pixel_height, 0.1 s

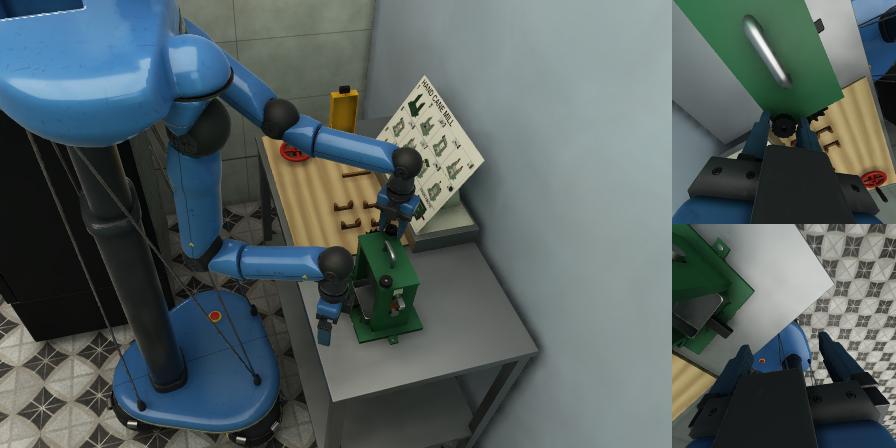R 53 1110 705, 0 100 0, -29 0 -96, 94. L 205 1029 940, -1 100 0, -89 -1 46, 39. Base. Camera 1253, 4 73 68, 100 -6 0

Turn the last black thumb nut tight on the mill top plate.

R330321143 L391228225501446500500 B500500500
